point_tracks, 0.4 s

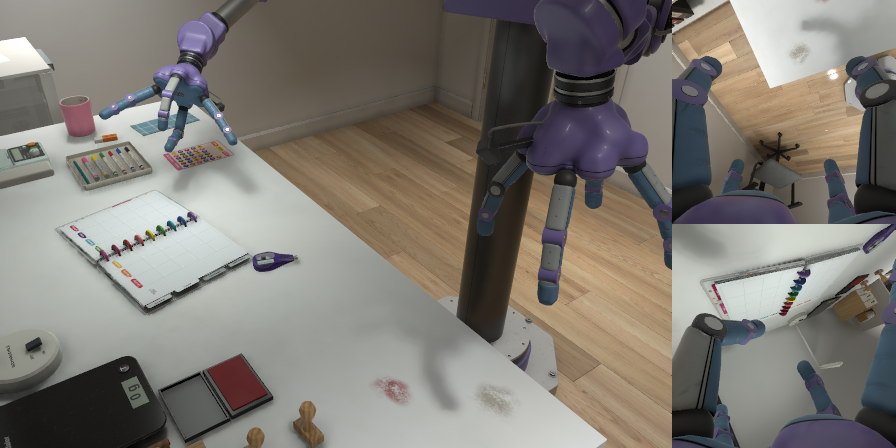R -379 -201 1355, -17 90 -41, 10 -40 -91, 69, tips 0 -47 179, 146 0 157, 0 42 179, -146 0 157. L 290 18 740, 14 85 50, -84 -16 52, 195, tips 0 110 179, 110 0 179, 0 -110 179, -110 0 179. Camera 726, -1 -84 -55
0: (180.5, 89.7, 1.404)
1: (168.7, 143.2, 1.395)
2: (162.5, 122.0, 1.314)
3: (0.000, -0.047, 0.179)
4: (0.146, 0.000, 0.157)
5: (0.000, 0.042, 0.179)
6: (-0.146, 0.000, 0.157)
10: (578.3, 148.0, 0.680)
11: (486.7, 223.5, 0.795)
12: (671.6, 255.0, 0.684)
13: (0.000, 0.110, 0.179)
14: (0.110, 0.000, 0.179)
15: (0.000, -0.110, 0.179)
16: (-0.110, 0.000, 0.179)

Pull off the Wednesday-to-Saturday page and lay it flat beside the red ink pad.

0: (186.6, 99.9, 1.408)
1: (163.2, 146.5, 1.379)
2: (154.9, 126.9, 1.323)
3: (0.000, -0.035, 0.176)
4: (0.141, 0.000, 0.161)
5: (0.000, 0.026, 0.173)
6: (-0.141, 0.000, 0.161)
10: (632.5, 157.3, 0.658)
11: (531.4, 238.7, 0.768)
12: (732.9, 262.4, 0.664)
